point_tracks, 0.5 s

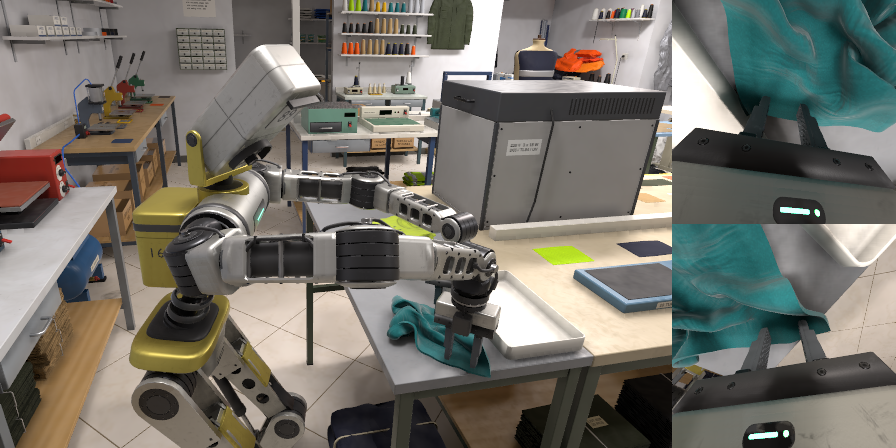R 246 260 909, -1 93 38, 87 20 -45, 39. L 258 202 1058, -1 93 37, -92 -16 37, 39. Base. Camera 1457, 2 -93 -38
0: (467.5, 302.7, 0.864)
1: (445.3, 350.3, 0.923)
2: (475.3, 360.2, 0.896)
10: (453.2, 264.1, 1.013)
11: (434.7, 308.0, 1.069)
12: (460.4, 313.9, 1.047)
base: (0.000, 0.000, 0.000)

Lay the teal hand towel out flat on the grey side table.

0: (467.2, 304.8, 0.866)
1: (445.1, 352.2, 0.924)
2: (475.0, 362.1, 0.898)
10: (453.0, 265.9, 1.014)
11: (434.5, 309.6, 1.070)
12: (460.2, 315.5, 1.049)
